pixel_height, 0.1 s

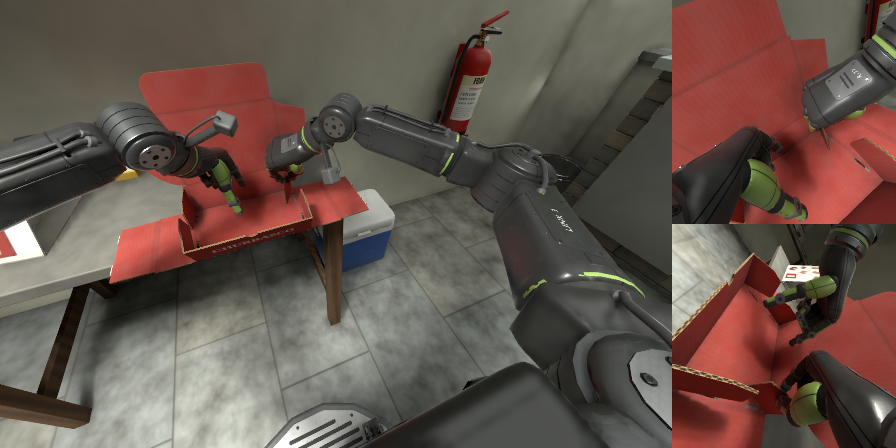R -119 362 499, -13 90 42, -99 -10 -9, 0, tips 14 43 122, 16 54 125, 6 45 63, -10 43 56, -22 41 51. L -204 339 420, 26 96 6, 19 1 -98, 53, tips 15 1 126, 15 -90 128, 6 -44 73, -10 -40 65, -22 -39 59. Base. Camera 425, 0 72 70, 100 0 0

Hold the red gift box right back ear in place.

R286180058499500499500t507526486i507469481m500500500r500500500l500500500 L224187111500497500505t500503498i500495498m500500501r500500500l500500501 B500500500
